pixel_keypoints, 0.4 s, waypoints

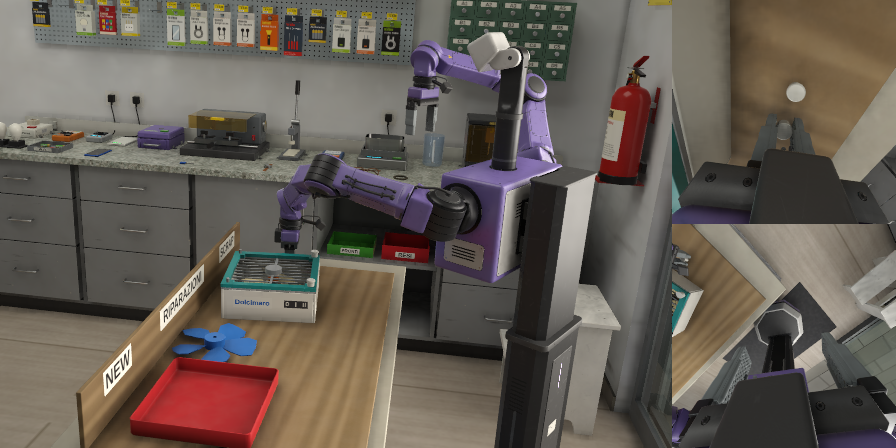R 251 -282 2012, -5 95 31, 66 -20 73, 94. L -138 127 2020, -5 95 30, 1 -30 95, 20. Base. Camera 787, 5 -95 -31

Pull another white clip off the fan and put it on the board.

R586296500572360500593354500 L454513502453564506452574499 B500500500
